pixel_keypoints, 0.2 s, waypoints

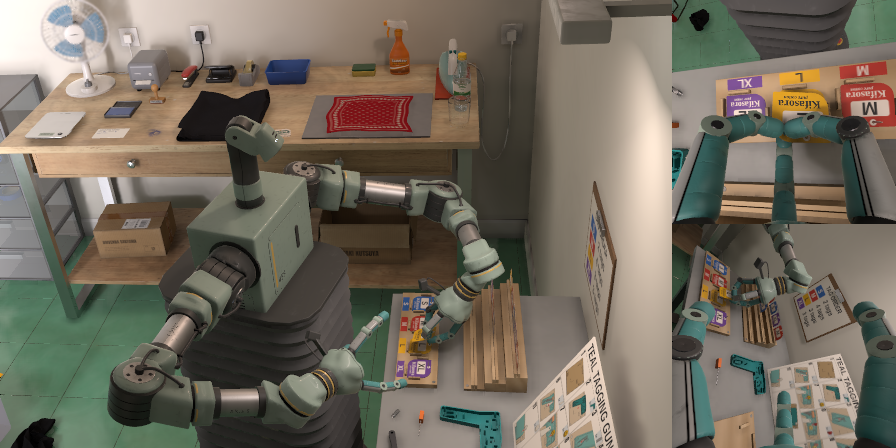R 82 254 1618, 66 -28 70, 71 -9 -70, 142, tips 0 -82 147, 71 41 147, -71 41 147. L 226 275 1960, -49 75 45, -26 -61 75, 1, tips 0 9 132, 9 -4 133, -6 -3 146. Base. Camera 1383, -8 -83 -55

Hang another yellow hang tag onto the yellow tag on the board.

R500723500511685500570688500 L618626507586670504587676507t500500500i500499499m503502498
